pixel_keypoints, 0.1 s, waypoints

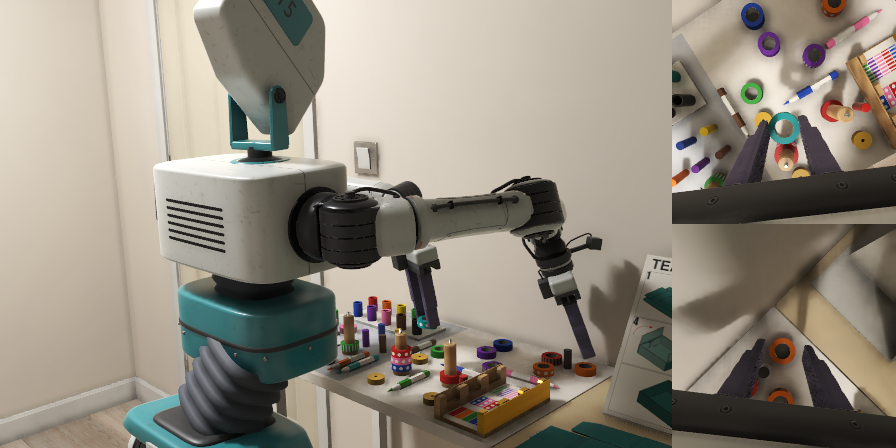R 502 246 1507, 37 92 12, -20 20 -96, 52. L 189 194 1551, 22 94 25, 34 17 -93, 41. Base. Camera 618, -4 -98 -20

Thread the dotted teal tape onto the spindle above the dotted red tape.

R727599500 L559542493575628495564618492 B500500500
